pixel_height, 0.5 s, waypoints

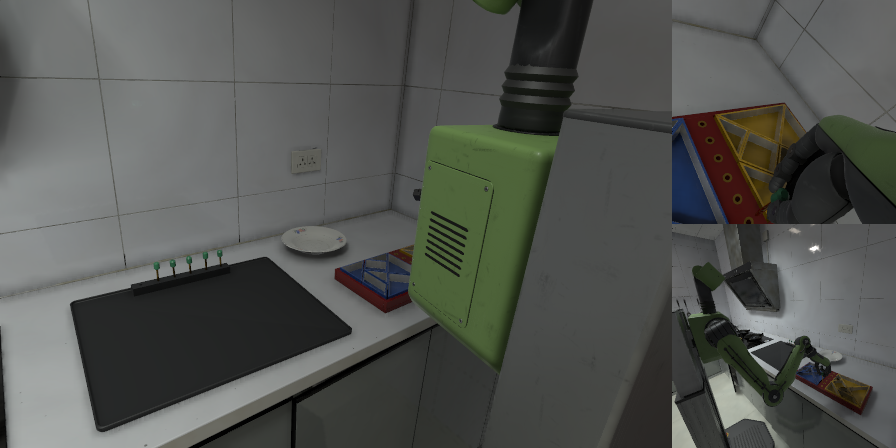R 301 432 992, 0 100 0, 34 0 94, 6, tips 16 36 124, 24 57 125, 7 56 126, -10 43 56. Base. Camera 550, 2 36 93, 100 -6 0

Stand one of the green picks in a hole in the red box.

R440252099500501501494t501509497i499494498m499496497r500500500 B500500500
